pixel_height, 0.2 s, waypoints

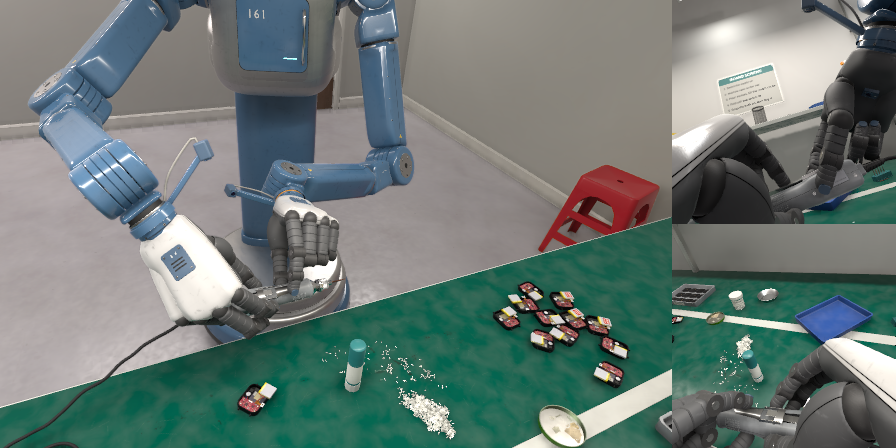R -89 510 523, 44 77 45, 45 25 -86, 28, tips 21 41 177, 34 90 178, 9 91 178, -14 61 79, -31 59 72. L -45 517 561, 1 58 -81, -39 75 53, 14, tips 22 -43 176, 22 -94 178, 9 -62 103, -14 -57 92, -30 -56 83. Camera 654, 4 56 82, 100 -7 0

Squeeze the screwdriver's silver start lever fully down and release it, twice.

R257296145500500500486t506540485i497480493m499480492r500500499l501500501 L287285137500500500486t504464486i506538485m500500495r500500496l501500496
